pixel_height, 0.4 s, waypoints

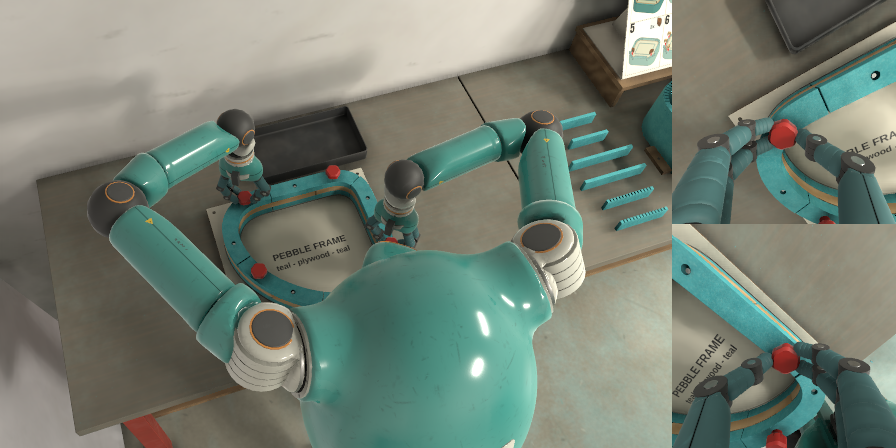R 165 1229 692, 1 100 0, 90 0 -43, 22, tips 0 -20 145, 12 18 146, -12 20 147. L -150 1230 801, 0 100 0, 98 0 -21, 22, tips 0 20 145, 12 -19 147, -12 -18 146. Base. Camera 1325, 3 86 51, 100 -4 0

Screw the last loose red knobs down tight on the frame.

R390241096500501500487t500499500i500501500m500501500 L244195096500504500487t500501500i500499500m500499500 B500500500
